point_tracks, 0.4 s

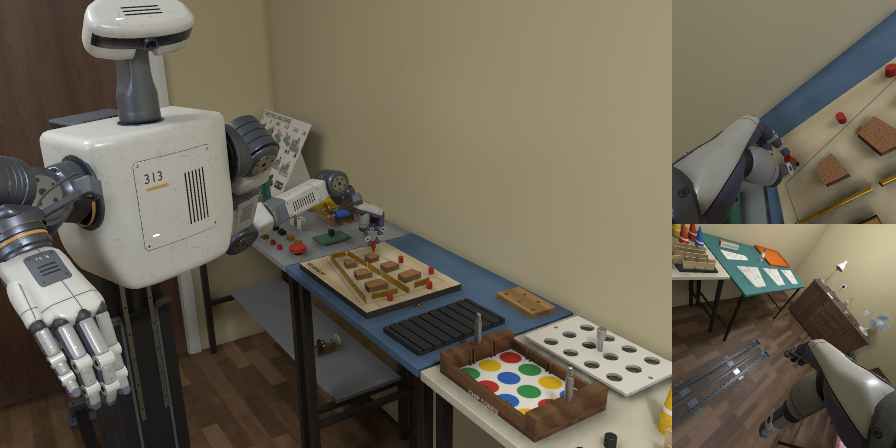R -271 157 731, 5 94 34, 76 18 -62, 96, tips 15 -12 123, 21 106 124, 4 106 125, -13 107 122, -28 104 102. L 105 47 1916, 9 93 36, -87 25 -42, 1, tips 15 -35 125, 16 -60 126, 6 -43 70, -10 -40 62, -21 -39 56. Base. Camera 751, -5 -94 -34
0: (65.5, 266.2, 0.690)
1: (58.5, 351.5, 0.767)
2: (115.6, 385.4, 0.695)
3: (0.015, -0.012, 0.123)
4: (0.021, 0.106, 0.124)
5: (0.004, 0.106, 0.125)
6: (-0.013, 0.107, 0.122)
7: (-0.028, 0.104, 0.102)
10: (368.7, 199.8, 1.873)
11: (368.7, 240.4, 1.912)
12: (375.0, 238.5, 1.921)
13: (0.015, -0.035, 0.125)
14: (0.016, -0.060, 0.126)
15: (0.006, -0.043, 0.070)
16: (-0.010, -0.040, 0.062)
17: (-0.021, -0.039, 0.056)
base: (0.000, 0.000, 0.000)

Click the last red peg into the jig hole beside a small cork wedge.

0: (65.0, 266.4, 0.690)
1: (58.2, 351.7, 0.767)
2: (115.2, 385.7, 0.695)
10: (368.4, 201.5, 1.875)
11: (368.8, 242.1, 1.913)
12: (374.8, 240.2, 1.922)
13: (0.016, -0.044, 0.122)
14: (0.017, -0.051, 0.123)
15: (0.006, -0.043, 0.066)
16: (-0.010, -0.041, 0.058)
17: (-0.021, -0.040, 0.053)
